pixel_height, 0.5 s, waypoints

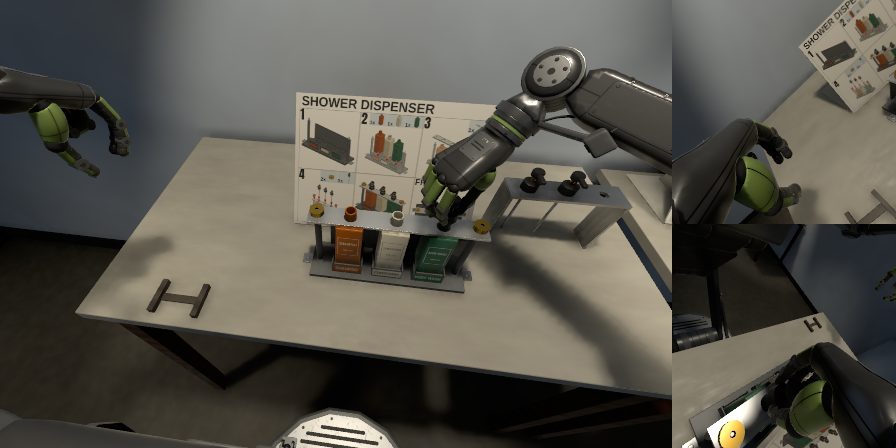R 196 371 336, 1 100 -1, -92 0 -38, 23, tips 15 27 124, 22 65 126, 3 66 125, -12 59 122, -28 61 109. L -330 261 342, 1 100 0, -29 0 -96, 33, tips 15 -23 125, 23 -71 125, 7 -71 125, -10 -40 66, -21 -39 59. Base. Head 7 50. Camera 570, 0 77 64, 100 0 0

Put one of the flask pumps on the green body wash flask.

R450214190500500500485t502522493i498486496m501491497r500500500l500500500 L103156309500500500501t500500500r500500500l500500499 B500500500
